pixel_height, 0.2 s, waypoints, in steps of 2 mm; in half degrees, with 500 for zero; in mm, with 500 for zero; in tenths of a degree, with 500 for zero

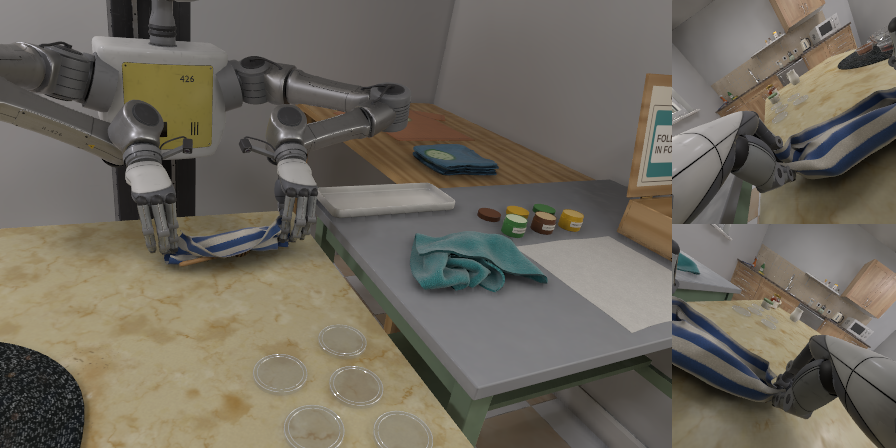R -238 450 772, 19 95 -23, 37 -29 -88, 0, tips 16 38 135, 24 53 135, 7 55 136, -11 51 131. L -35 448 857, 3 95 -31, -37 30 88, 0, tips 17 -40 135, 27 -54 136, 6 -53 135, -11 -51 131. Base. Camera 1245, 6 44 90, 99 -13 0

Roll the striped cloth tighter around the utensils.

R166245393498500500499t502522492i498487495m499494497r500500500 L286235394498500499500t502478492i495513495m499505498r500500500 B500500500
